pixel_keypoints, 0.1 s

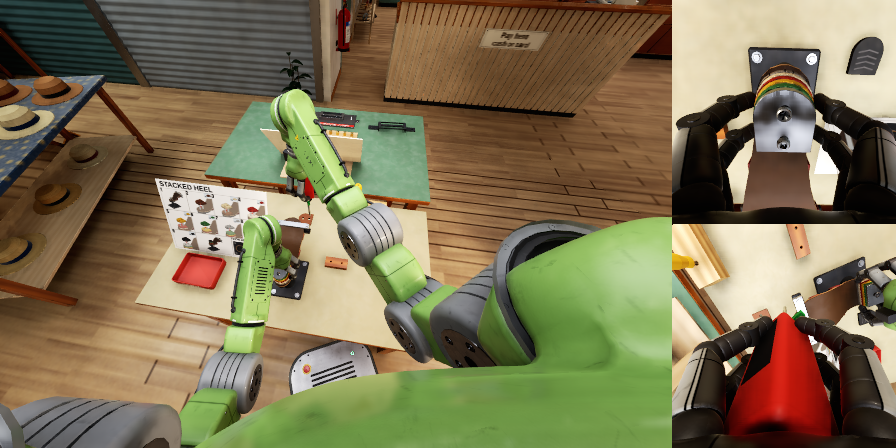R -93 -102 695, 0 54 84, -50 73 -47, 20, tips 20 -18 146, 18 18 145, -18 17 145, -18 -18 145. L -183 158 766, 0 55 84, -99 -13 8, 52, tips 18 34 146, 18 -34 146, -18 -34 147, -18 34 146. Base. Camera 859, 0 -54 -84

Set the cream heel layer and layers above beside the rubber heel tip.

R464405498472445494467453504t499522490i500468484m503469483r500532484 L437543491438564491453568493t500484496i500523494m500524494r500476494 B500500500
